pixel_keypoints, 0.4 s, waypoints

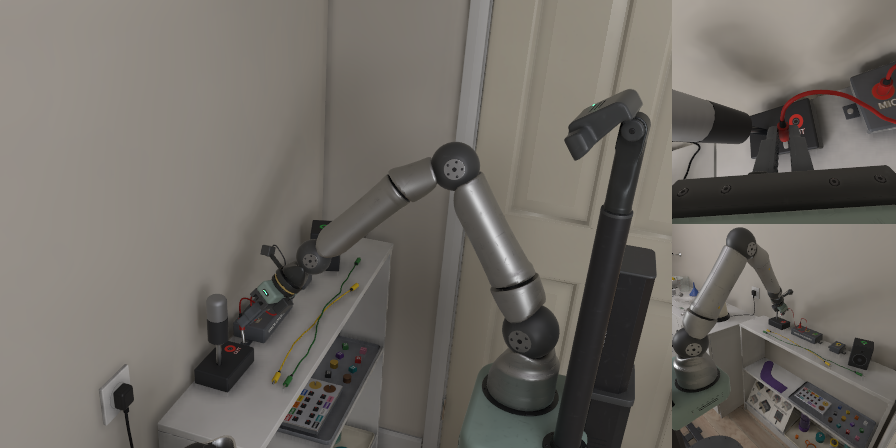R -204 218 1699, -70 66 28, 38 1 92, 11. Camera 1069, 3 -90 -44

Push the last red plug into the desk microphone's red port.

R437603496399649504403645499
